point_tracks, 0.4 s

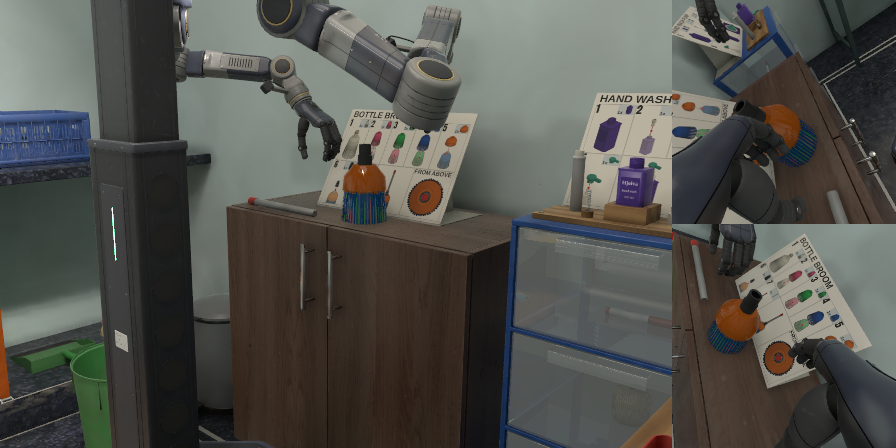R 186 -208 1451, 0 98 21, -3 -21 98, 96, tips 15 -22 118, 21 115 118, 4 116 120, -12 116 116, -28 110 98. L -52 -175 1701, -1 98 21, -83 -12 55, 52, tips 15 -14 124, 21 -81 125, 4 -81 125, -13 -81 122, -28 -82 109. Base. Camera 344, 0 -98 -21
0: (422.3, 70.2, 1.426)
1: (425.3, 128.9, 1.394)
2: (416.9, 125.3, 1.508)
3: (0.015, -0.022, 0.118)
4: (0.021, 0.115, 0.118)
5: (0.004, 0.116, 0.120)
6: (-0.012, 0.116, 0.116)
7: (-0.028, 0.110, 0.098)
10: (314.6, 106.0, 1.675)
11: (303.3, 153.0, 1.720)
12: (326.3, 154.9, 1.681)
13: (0.015, -0.014, 0.124)
14: (0.021, -0.081, 0.125)
15: (0.004, -0.081, 0.125)
16: (-0.013, -0.081, 0.122)
17: (-0.028, -0.082, 0.109)
base: (0.000, 0.000, 0.000)

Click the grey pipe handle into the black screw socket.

0: (422.3, 70.5, 1.426)
1: (425.4, 129.2, 1.394)
2: (417.0, 125.5, 1.508)
7: (-0.028, 0.113, 0.096)
10: (301.7, 124.9, 1.718)
11: (288.0, 171.5, 1.741)
12: (315.9, 171.4, 1.746)
13: (0.015, -0.013, 0.124)
14: (0.020, -0.081, 0.125)
